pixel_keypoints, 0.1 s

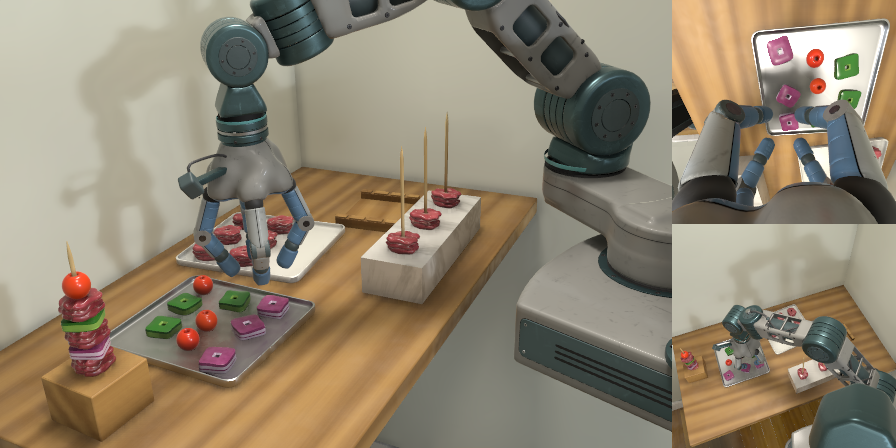R -99 45 924, 6 91 41, -21 -39 90, 47, tips 0 -33 158, 32 0 157, 0 33 158, -32 0 157. Base. Camera 507, -5 -91 -40

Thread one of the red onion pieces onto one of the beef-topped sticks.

R398463499411612501406577496t500499500i500500500m500500500r500500500 B500500500
